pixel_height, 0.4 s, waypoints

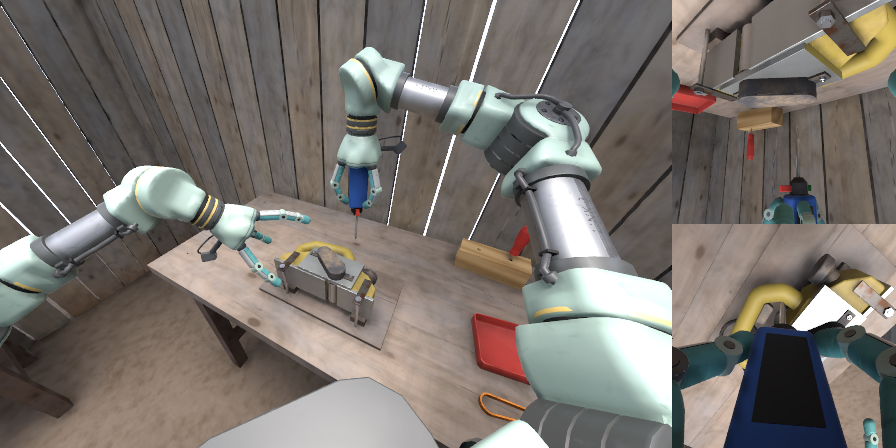R 51 267 469, 0 100 0, -36 0 -93, 40, tips 0 -29 146, 27 15 146, -21 13 145. L -122 339 378, 66 71 26, -64 35 68, 142, tips 0 82 147, 71 -41 147, -71 -41 147. Base. Head -21 36. Camera 561, 0 59 81, 100 0 0

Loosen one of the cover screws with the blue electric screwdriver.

R313194310501485501485t500530485i465474475m529483482 L281245222500500500500 B500500500
